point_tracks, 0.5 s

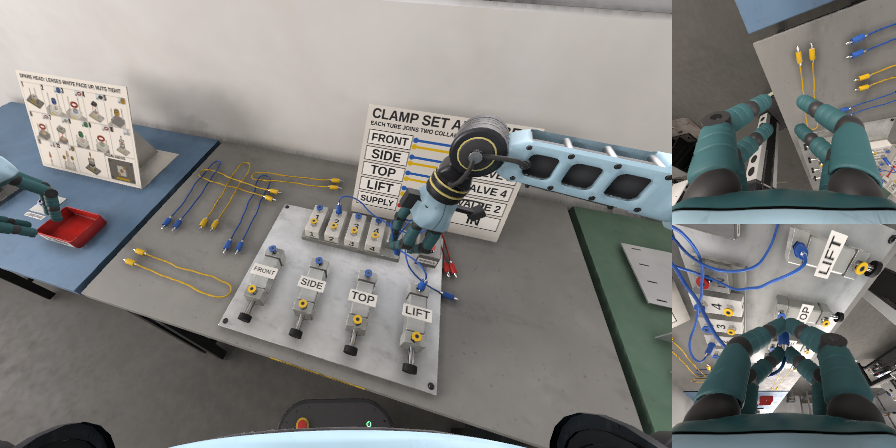R 131 36 507, -28 64 71, -3 74 -68, 0, tips 19 -3 132, 19 7 132, -19 6 132, -19 -5 132. L -552 -8 483, 12 67 73, 55 -66 51, 25, tips 19 20 131, 19 -20 131, -19 -20 131, -19 20 131. Base. Head -1 52. Camera 610, 0 -62 -79
0: (436.5, 197.8, 0.421)
1: (401.6, 237.7, 0.514)
2: (403.0, 245.8, 0.500)
3: (0.019, -0.003, 0.132)
4: (0.019, 0.007, 0.132)
5: (-0.019, 0.006, 0.132)
6: (-0.019, -0.005, 0.132)
10: (-38.7, 164.3, 0.395)
11: (50.4, 210.8, 0.495)
12: (23.0, 226.4, 0.472)
13: (0.019, 0.020, 0.131)
14: (0.019, -0.020, 0.131)
15: (-0.019, -0.020, 0.131)
16: (-0.019, 0.020, 0.131)
base: (0.000, 0.000, 0.000)
head: (-0.015, 0.905)

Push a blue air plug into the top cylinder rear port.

0: (419.1, 223.1, 0.453)
1: (380.6, 250.9, 0.546)
2: (381.5, 259.3, 0.534)
3: (0.019, 0.011, 0.124)
4: (0.019, -0.015, 0.120)
5: (-0.019, -0.016, 0.120)
6: (-0.019, 0.017, 0.120)
10: (-38.5, 164.3, 0.395)
11: (50.6, 210.7, 0.495)
12: (23.2, 226.4, 0.472)
14: (0.019, -0.020, 0.132)
15: (-0.019, -0.020, 0.132)
16: (-0.019, 0.021, 0.132)
